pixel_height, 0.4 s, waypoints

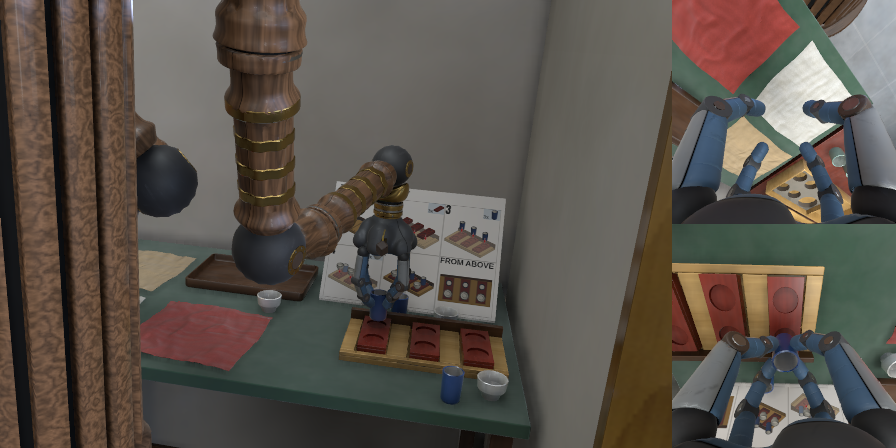R 127 521 1243, 0 100 0, -60 0 80, 33, tips 0 -24 179, 26 0 179, 0 28 179, -25 0 179. L -470 418 1273, 1 100 0, -16 0 -99, 79, tips 0 50 179, 49 0 179, 0 -49 179, -49 0 179. Base. Camera 617, 2 28 96, 100 -6 0

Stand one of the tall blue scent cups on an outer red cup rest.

R379297092500500500485t500509496i486500493m501487494r512499494 L099228199500500500501t500500500i500500500m500500500r500500500
